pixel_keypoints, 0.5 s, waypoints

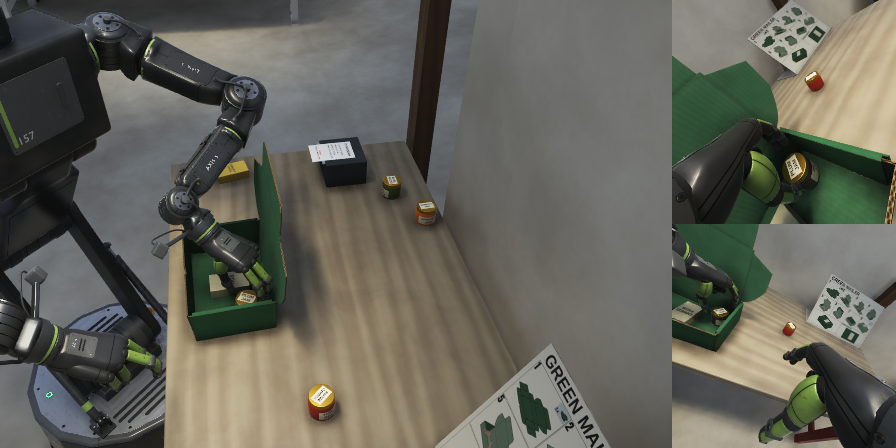R -356 243 986, 7 61 79, 100 -8 -2, 96, tips 15 -12 123, 24 105 125, 7 107 125, -10 40 66, -21 39 60. L -185 139 1224, 18 78 60, -90 -12 43, 59, tips 15 -10 124, 23 -84 125, 6 -84 125, -10 -40 65, -21 -39 59. Base. Camera 989, 1 -75 -67

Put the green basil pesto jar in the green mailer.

R258666500t500500500i500501500m500499500r500500500l500500500 L363388429380462435410459432t500500500i500499500m500499500r500500500l500500501 B500500500
